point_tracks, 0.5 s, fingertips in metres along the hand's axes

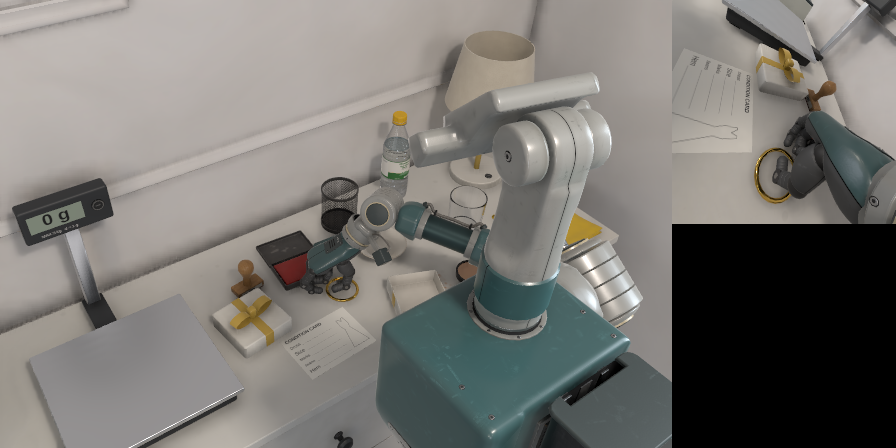R -18 138 1331, -1 76 65, -99 8 -12, 7, tips 17 31 106, 18 63 107, 6 43 74, -10 40 66, -21 39 60. Camera 965, 2 -76 -65
0: (326.6, 247.8, 1.253)
1: (332.8, 291.0, 1.333)
2: (319.6, 292.2, 1.329)
3 thumb: (0.017, 0.031, 0.106)
4 index: (0.018, 0.063, 0.107)
5 middle: (0.006, 0.043, 0.074)
6 ring: (-0.010, 0.040, 0.066)
7 little: (-0.021, 0.039, 0.060)

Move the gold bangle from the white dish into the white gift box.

0: (326.5, 247.8, 1.253)
1: (331.1, 291.2, 1.332)
2: (321.3, 292.1, 1.330)
3 thumb: (0.017, 0.036, 0.106)
4 index: (0.018, 0.058, 0.108)
5 middle: (0.006, 0.043, 0.075)
6 ring: (-0.010, 0.041, 0.066)
7 little: (-0.021, 0.040, 0.059)
